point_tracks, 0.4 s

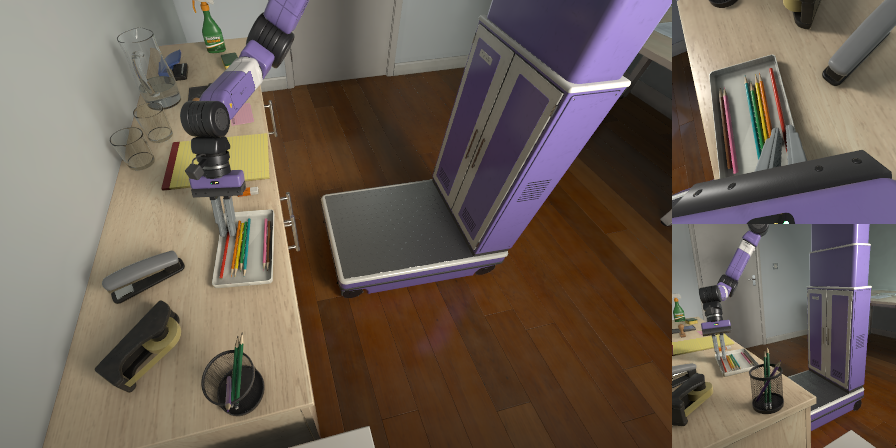R -265 15 801, 3 90 44, -100 5 -4, 11. Camera 649, -1 -63 -78
0: (217.5, 182.3, 0.748)
1: (233.0, 228.6, 0.801)
2: (220.2, 229.3, 0.800)

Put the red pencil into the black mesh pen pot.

0: (217.5, 182.3, 0.748)
1: (230.8, 228.7, 0.802)
2: (222.5, 229.2, 0.801)
